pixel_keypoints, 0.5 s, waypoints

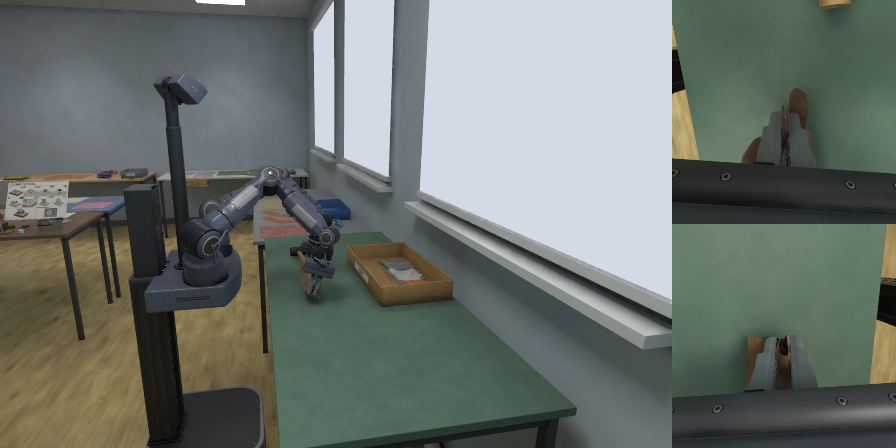R -91 254 1540, -30 93 20, -94 -26 -20, 11. L -125 195 1772, -30 93 19, 94 26 21, 4. Base. Camera 688, 0 -97 -25

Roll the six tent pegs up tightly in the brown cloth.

R484556500473599496468596498 L478528499468564497466563498 B500500500
